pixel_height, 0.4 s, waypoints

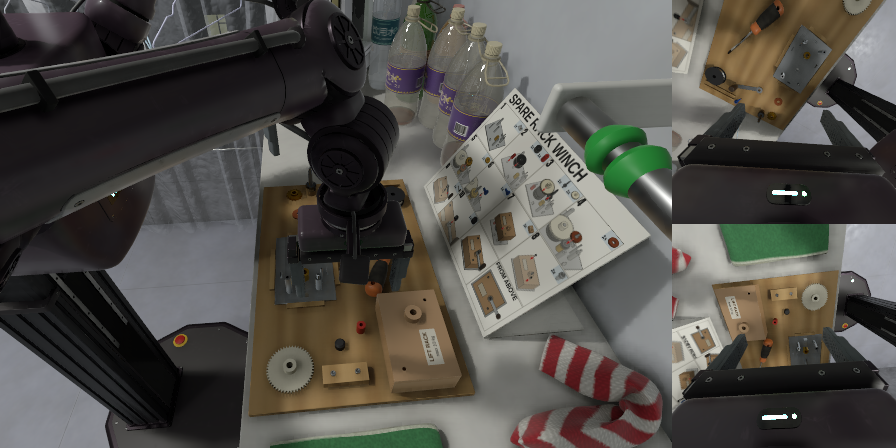R 16 392 273, 0 100 0, -100 0 -8, 110. L -48 343 535, 0 100 0, -84 0 -54, 110. Base. Camera 626, 0 72 69, 100 0 0

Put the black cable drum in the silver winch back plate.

R347282234 L313131269500411500500 B500500500
